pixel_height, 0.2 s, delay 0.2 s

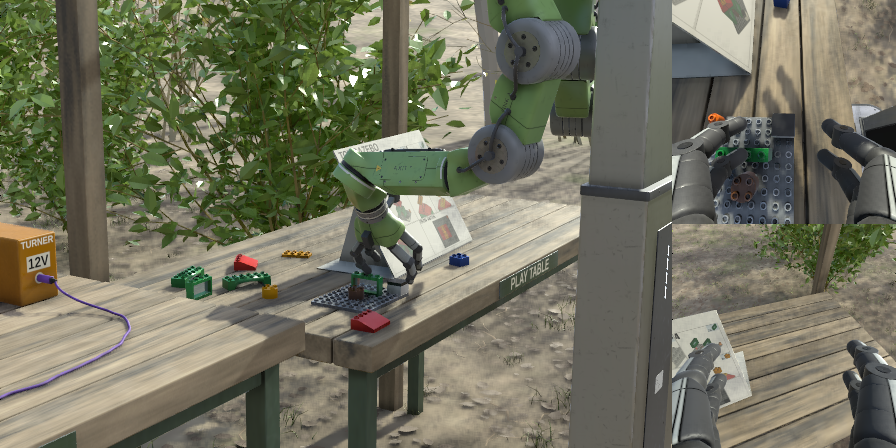R 448 245 2554, -52 57 63, 77 -1 64, 126, tips 18 -74 147, 18 74 147, -18 74 147, -18 -74 147. L 112 518 2008, 28 82 50, 84 4 -54, 77, tips 18 47 147, 18 -46 146, -18 -48 145, -18 46 147. Base. Camera 585, 0 21 98, 100 0 0

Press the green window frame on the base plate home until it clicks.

R519100339500500500500i500500500m500500500r500500500 L390256086497500495501t500500500i500500500m500500503 B500500500
